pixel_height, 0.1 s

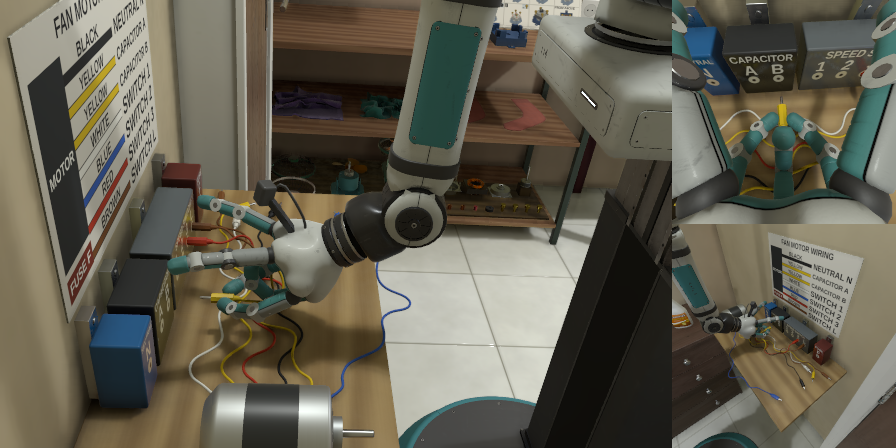R -98 497 614, -83 56 4, 48 67 57, 84, tips 0 -119 127, 112 -36 129, 7 8 144, 12 -17 93, -12 -6 147. Base. Camera 556, 4 53 85, 100 -7 0

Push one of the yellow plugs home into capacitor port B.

R223295056500499501486t500500500i500500500m495496497r500500500l506504496 B500500500
